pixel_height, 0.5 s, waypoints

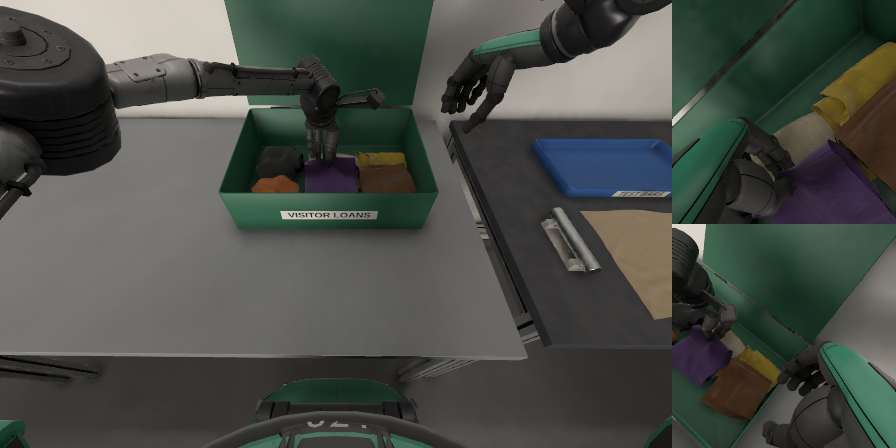R 205 234 398, -24 97 -7, -26 0 97, 43, tips 15 18 125, 21 76 126, 4 76 125, -13 77 122, -27 78 109. L -16 416 497, -2 98 -22, -4 -22 -97, 0, tips 14 -42 122, 21 -56 125, 5 -56 125, -13 -52 122, -28 -54 109. Base. Head 0 46. Camera 474, 0 81 59, 100 0 0

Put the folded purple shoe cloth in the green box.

R459113240500500500501t500500500 L329162041493500501500t502492497i499506498m500502499r500500500l500500500 B500500500 E500499
